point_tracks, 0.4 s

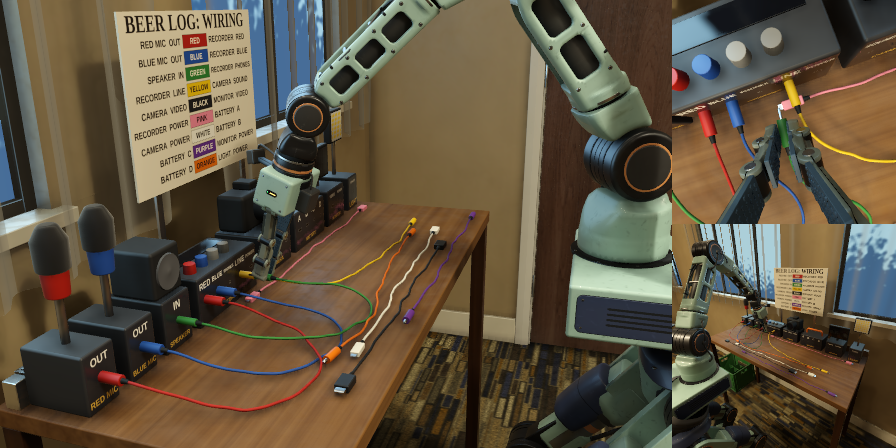R -119 70 1128, -27 86 43, 44 -29 85, 11. Base. Camera 480, -3 -95 -30
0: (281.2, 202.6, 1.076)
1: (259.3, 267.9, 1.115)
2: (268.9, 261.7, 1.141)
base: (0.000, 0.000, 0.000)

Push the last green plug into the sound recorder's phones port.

0: (269.6, 210.3, 1.071)
1: (248.7, 275.1, 1.112)
2: (254.6, 270.7, 1.130)
